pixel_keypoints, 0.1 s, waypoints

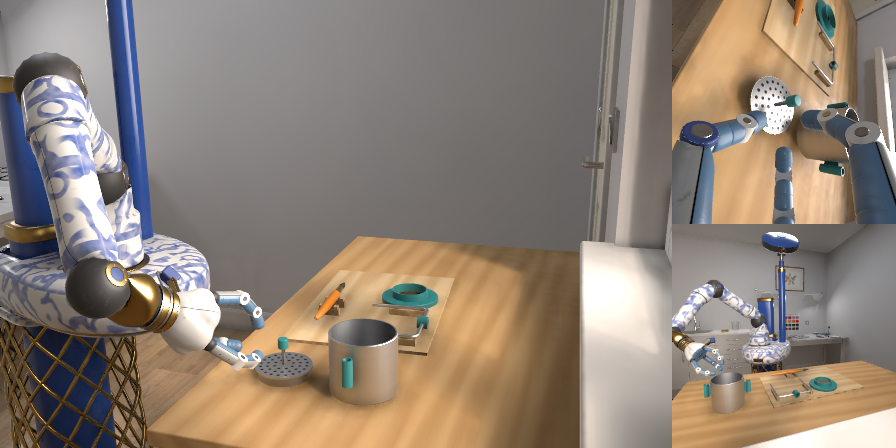R -128 169 1008, 62 37 69, 78 -33 -53, 38, tips 0 -27 147, 23 14 147, -24 14 147. Base. Camera 496, -2 -97 -26

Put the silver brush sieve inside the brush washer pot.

R371584517406659502435648514t500503499i495497498m504498498 B500500500
